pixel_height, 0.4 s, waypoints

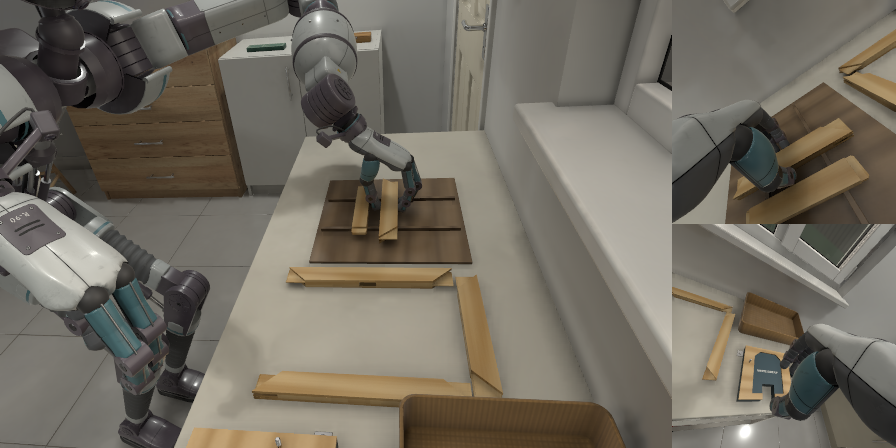R -241 323 296, 0 100 0, 86 0 -52, 54, tips 21 21 153, 30 95 155, 6 96 155. L 73 511 837, 1 100 0, -99 1 12, 34, tips 21 -30 153, 30 -83 155, 6 -84 155. Camera 548, -5 55 83, 100 9 0

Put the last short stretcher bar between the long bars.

R117347225500500500499t500499500i500499500m500500500 L389198044500500500483t502481495i500510497m500505498
